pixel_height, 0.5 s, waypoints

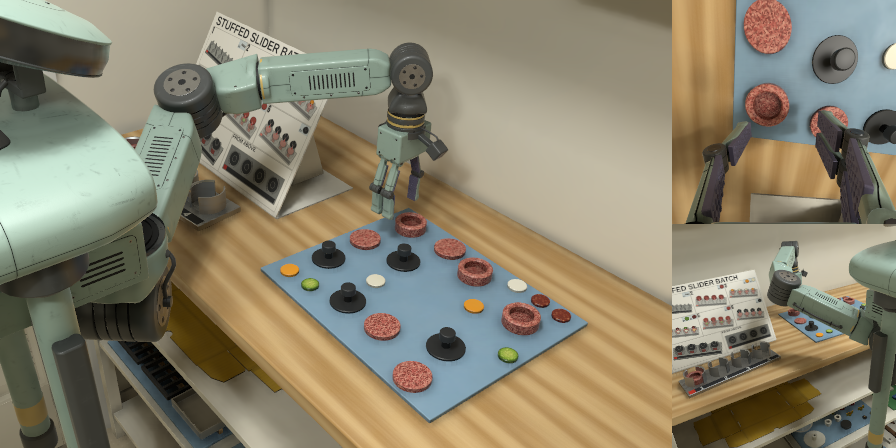R 128 682 1140, -1 100 -1, -70 -1 -71, 72. Base. Camera 757, 1 54 84, 100 -2 0

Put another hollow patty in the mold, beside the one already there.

R412202065501500499500 B500500500
